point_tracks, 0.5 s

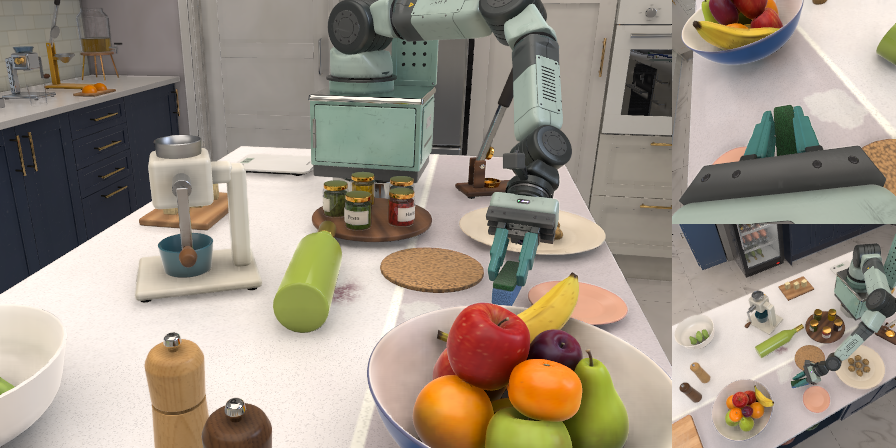R 242 67 862, -36 80 -49, -89 -14 43, 28. Camera 434, -1 -94 -34
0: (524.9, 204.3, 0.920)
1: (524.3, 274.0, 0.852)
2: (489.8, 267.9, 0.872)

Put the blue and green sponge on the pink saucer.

0: (583.1, 208.6, 0.938)
1: (591.2, 278.3, 0.872)
2: (561.6, 274.3, 0.886)
